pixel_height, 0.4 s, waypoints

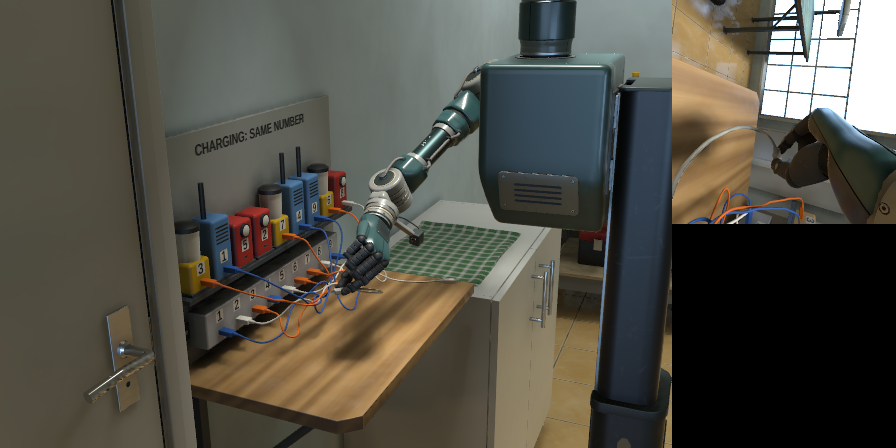R -1 486 1209, -71 65 -27, 33 -4 -94, 1, tips 17 36 124, 17 59 125, 7 46 62, -10 43 55, -22 42 50. Base. Camera 625, -1 29 96, 100 3 0

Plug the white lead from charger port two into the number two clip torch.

R330264164497552494499t501510497i501489497m500500500r500500500l501500501 B500500500
